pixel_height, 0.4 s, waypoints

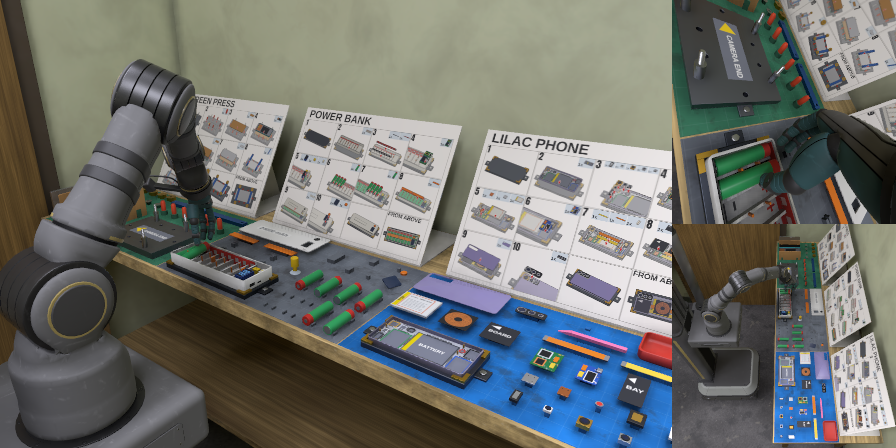R -290 444 1053, -1 99 -17, 9 17 98, 39, tips 12 13 105, 17 65 105, 3 65 105. Base. Camera 494, -1 37 93, 100 2 0

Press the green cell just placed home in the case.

R203243033497521500499t500499500i500500500m500500500 B500500500
